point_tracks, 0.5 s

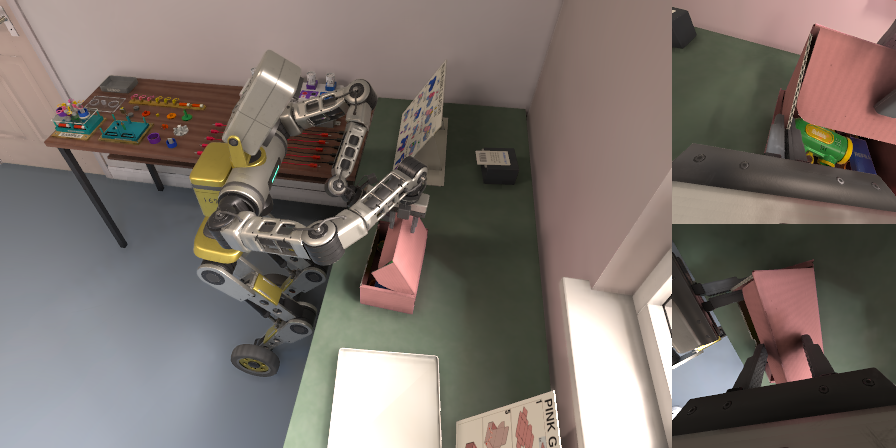R 188 5 1305, 0 65 76, 96 21 -18, 49. L 180 -16 1416, 86 46 20, -24 72 -65, 2. Base. Camera 1942, -5 -66 -75
0: (406.6, 195.2, 1.214)
1: (389.5, 222.2, 1.311)
2: (413.6, 227.5, 1.298)
10: (360.2, 199.4, 1.393)
11: (392.9, 220.4, 1.409)
12: (394.0, 215.3, 1.423)
base: (0.000, 0.000, 0.000)

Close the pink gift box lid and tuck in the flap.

0: (406.7, 196.4, 1.215)
1: (389.9, 223.5, 1.312)
2: (413.8, 228.7, 1.300)
10: (356.0, 192.7, 1.377)
11: (386.5, 217.9, 1.397)
12: (388.6, 209.0, 1.421)
